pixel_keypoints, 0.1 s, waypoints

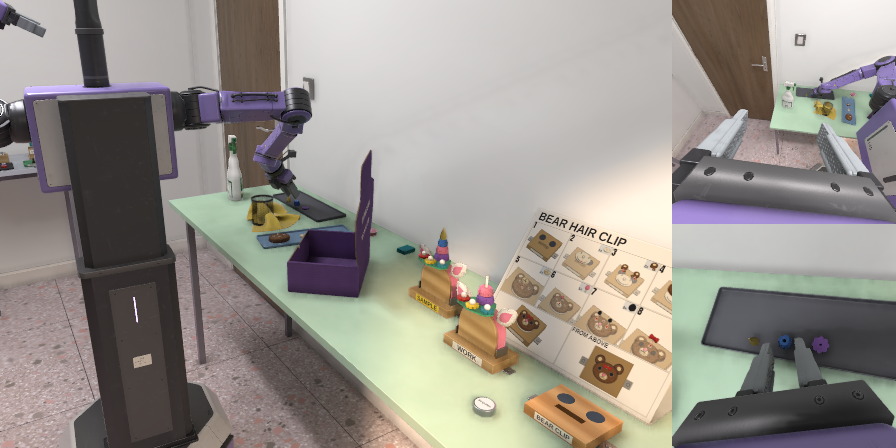R -164 -116 2054, 38 58 72, 77 23 -59, 30. L -891 -584 1635, 69 25 68, 56 42 -72, 94. Base. Camera 647, 0 -94 -34

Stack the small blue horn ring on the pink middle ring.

R444429510454458510463462510 L159176500 B500500500
